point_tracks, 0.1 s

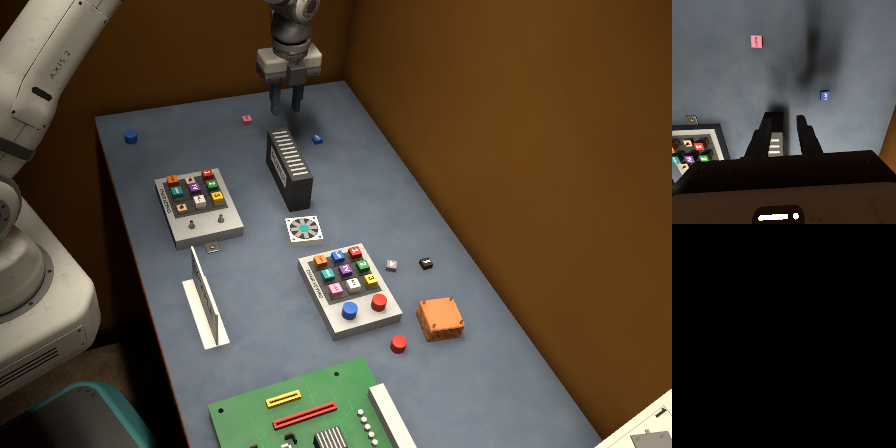R -98 -227 1288, -12 70 70, 90 -22 38, 32. Camera 880, 12 -69 -71
0: (289.2, 50.6, 1.204)
1: (271.8, 107.6, 1.278)
2: (296.9, 103.4, 1.298)

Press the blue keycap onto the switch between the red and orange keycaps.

0: (308.4, 50.5, 1.238)
1: (290.9, 106.0, 1.313)
2: (315.0, 101.6, 1.333)
